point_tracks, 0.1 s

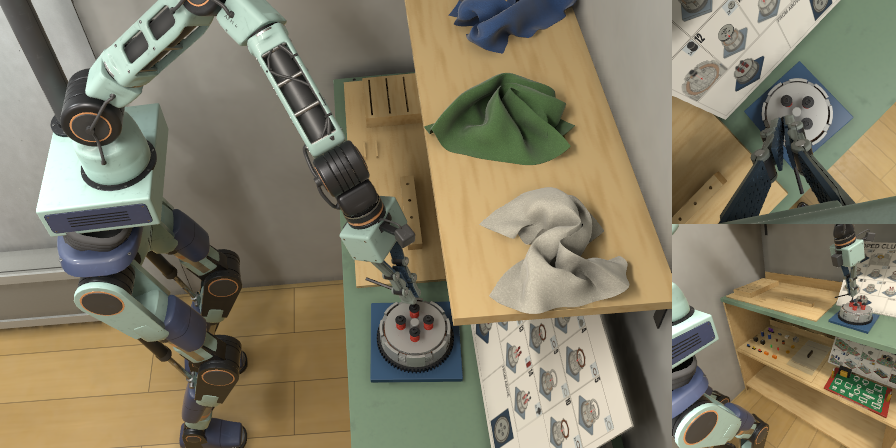R 123 115 1347, 41 71 58, -49 70 -51, 4. Base. Camera 2109, -9 -63 -77
0: (380.6, 241.4, 1.278)
1: (410.3, 284.9, 1.353)
2: (404.1, 295.3, 1.341)
base: (0.000, 0.000, 0.000)

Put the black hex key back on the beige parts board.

0: (379.3, 244.8, 1.274)
1: (409.2, 286.4, 1.351)
2: (405.3, 295.6, 1.340)
